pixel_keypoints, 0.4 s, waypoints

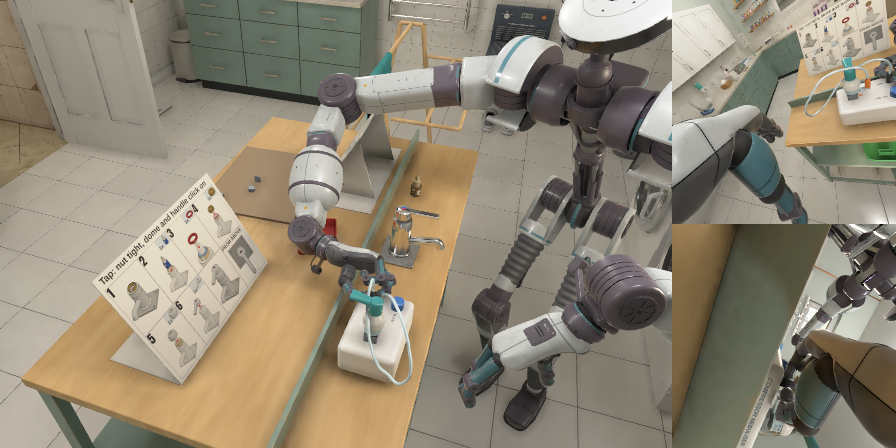R 86 172 1202, 20 70 -68, 97 -24 4, 6, tips 21 40 132, 26 76 135, 9 55 80. L 289 269 872, 0 79 62, 98 -11 14, 119, tips 22 14 152, 30 -130 154, 6 -130 154. Base. Camera 985, 0 -78 -62

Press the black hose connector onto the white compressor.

R522534509527593510540588510t502498501i500503500m500499511 L686668500
